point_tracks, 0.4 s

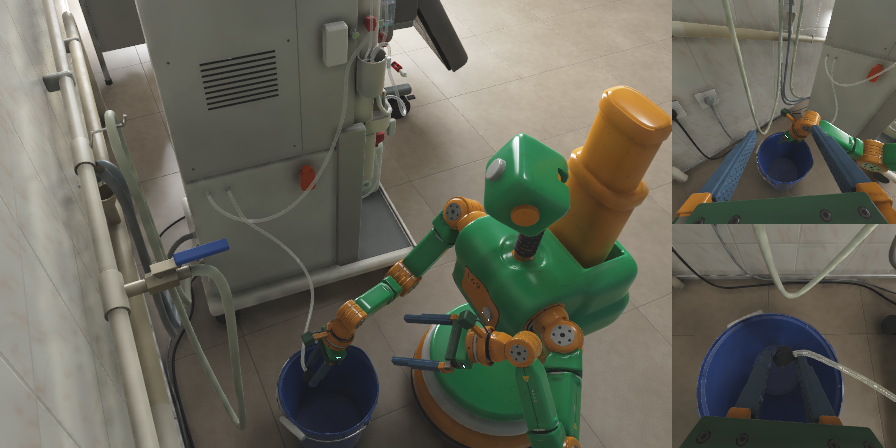R -60 366 1439, -42 71 56, -31 -69 65, 34. L 133 223 1142, -83 4 56, 32 -79 52, 80. Camera 1606, 1 -66 -75
0: (330.7, 343.7, 1.371)
1: (313.4, 382.9, 1.421)
2: (307.1, 363.8, 1.456)
10: (462.9, 343.2, 1.074)
11: (410.4, 316.0, 1.168)
12: (397.3, 362.3, 1.115)

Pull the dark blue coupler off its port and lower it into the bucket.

0: (330.7, 352.5, 1.403)
1: (311.9, 384.5, 1.463)
2: (309.6, 377.5, 1.477)
10: (459.2, 354.3, 1.106)
11: (408.3, 327.0, 1.199)
12: (395.5, 372.6, 1.147)
